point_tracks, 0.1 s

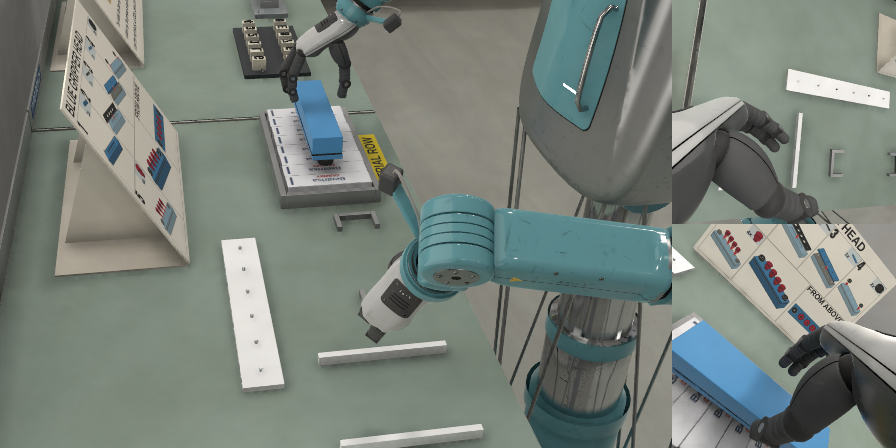R -31 -224 1590, -3 84 55, -98 8 -16, 67, tips 15 6 124, 21 88 126, 4 88 126. L 74 63 1044, 20 -13 97, 58 -79 -23, 66, tips 15 -6 124, 21 -88 126, 4 -88 125. Base. Camera 805, 3 -84 -54
0: (318.2, 23.4, 1.524)
1: (342.1, 89.6, 1.597)
2: (291.7, 92.3, 1.583)
3: (0.015, 0.006, 0.124)
4: (0.021, 0.088, 0.126)
5: (0.004, 0.088, 0.126)
10: (385.6, 302.5, 0.927)
11: (424.9, 249.1, 1.034)
12: (378.9, 309.0, 1.053)
13: (0.015, -0.006, 0.124)
14: (0.021, -0.088, 0.126)
15: (0.004, -0.088, 0.125)
base: (0.000, 0.000, 0.000)

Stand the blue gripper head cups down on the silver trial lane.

0: (324.2, 8.4, 1.512)
1: (348.0, 75.8, 1.585)
2: (297.4, 78.4, 1.570)
3: (0.015, 0.006, 0.125)
10: (385.5, 302.4, 0.927)
11: (424.6, 249.3, 1.034)
12: (379.0, 308.8, 1.053)
13: (0.015, -0.007, 0.124)
14: (0.021, -0.087, 0.126)
15: (0.004, -0.087, 0.125)
